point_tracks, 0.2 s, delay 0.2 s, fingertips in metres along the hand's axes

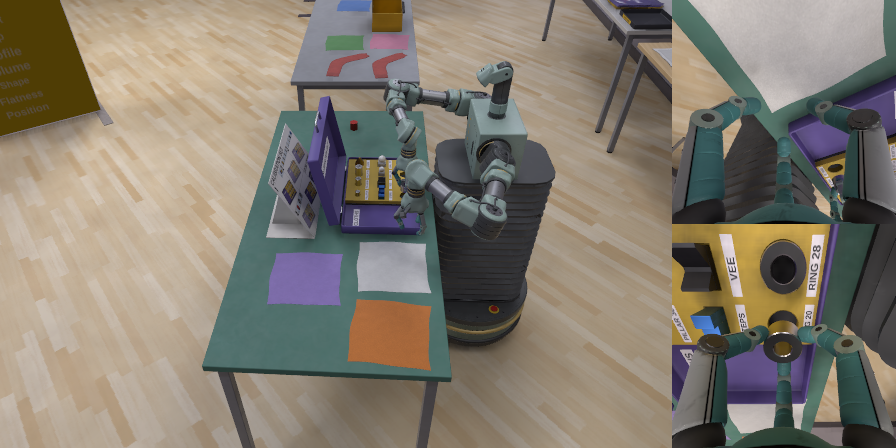R 287 -159 2097, 4 75 66, 83 34 -44, 38, tips 0 -28 146, 22 13 146, -23 13 146. L 276 7 1841, 3 75 66, -100 -2 7, 59, tips 0 37 147, 33 -19 146, -33 -19 146. Base. Camera 1354, -4 -75 -66
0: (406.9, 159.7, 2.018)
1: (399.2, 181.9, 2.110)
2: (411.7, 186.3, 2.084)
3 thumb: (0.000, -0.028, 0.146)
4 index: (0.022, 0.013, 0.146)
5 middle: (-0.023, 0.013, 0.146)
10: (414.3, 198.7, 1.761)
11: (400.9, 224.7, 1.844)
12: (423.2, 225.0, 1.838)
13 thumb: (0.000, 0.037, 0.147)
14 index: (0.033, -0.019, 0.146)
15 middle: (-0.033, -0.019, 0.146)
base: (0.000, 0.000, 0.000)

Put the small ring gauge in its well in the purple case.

0: (406.6, 163.5, 2.029)
1: (400.5, 186.2, 2.117)
2: (409.7, 189.4, 2.098)
3 thumb: (0.000, -0.011, 0.140)
4 index: (0.001, 0.002, 0.135)
5 middle: (-0.001, 0.000, 0.135)
10: (414.3, 199.1, 1.759)
11: (400.8, 225.0, 1.841)
12: (423.3, 225.6, 1.835)
13 thumb: (0.000, 0.038, 0.147)
